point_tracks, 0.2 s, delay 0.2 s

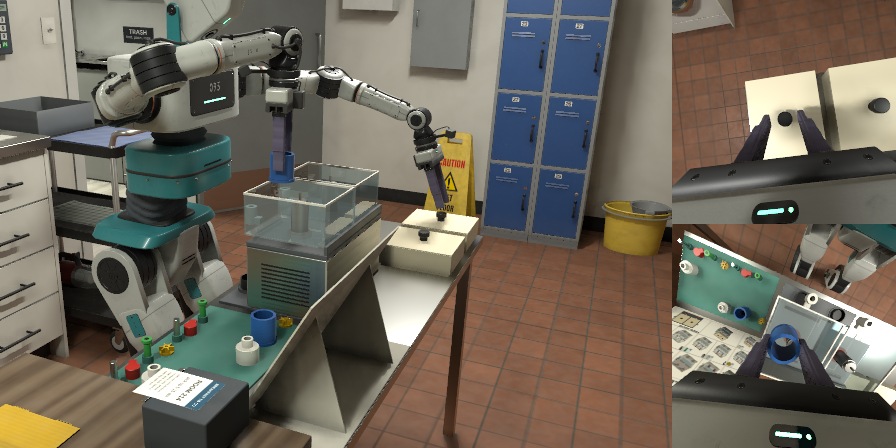R -119 -136 1475, -5 95 31, 15 -30 94, 52. L 320 -67 2017, 29 94 18, -39 28 -88, 50. Base. Camera 687, 3 -95 -32
0: (282.2, 106.8, 1.437)
1: (277.3, 165.0, 1.441)
2: (284.7, 157.9, 1.508)
10: (430.7, 162.6, 1.996)
11: (438.2, 203.7, 1.987)
12: (444.0, 197.8, 2.048)
base: (0.000, 0.000, 0.000)

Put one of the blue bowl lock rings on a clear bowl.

0: (311.1, 96.9, 1.531)
1: (312.4, 151.2, 1.542)
2: (306.9, 145.7, 1.597)
10: (430.6, 162.6, 1.996)
11: (438.1, 203.7, 1.987)
12: (443.9, 197.8, 2.048)
